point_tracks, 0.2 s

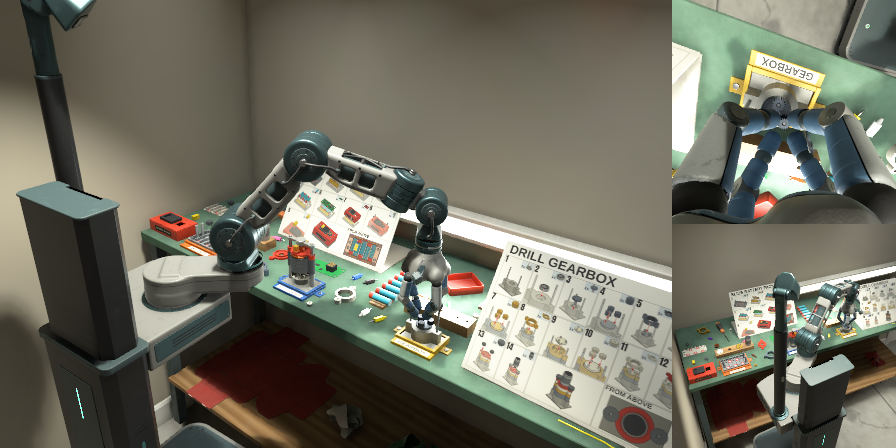R 204 200 1284, -2 91 41, -41 -38 83, 19, tips 0 -19 158, 19 0 158, 0 19 158, -18 0 158. Base. Camera 791, 1 -91 -41
0: (425.4, 263.0, 1.234)
1: (425.6, 312.0, 1.268)
2: (416.8, 303.6, 1.300)
3: (0.000, -0.019, 0.158)
4: (0.019, 0.000, 0.158)
5: (0.000, 0.019, 0.158)
6: (-0.018, 0.000, 0.158)
base: (0.000, 0.000, 0.000)

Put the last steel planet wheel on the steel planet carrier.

0: (426.4, 253.9, 1.225)
1: (426.6, 303.6, 1.258)
2: (417.5, 295.3, 1.290)
5: (0.000, 0.018, 0.158)
6: (-0.019, 0.000, 0.158)
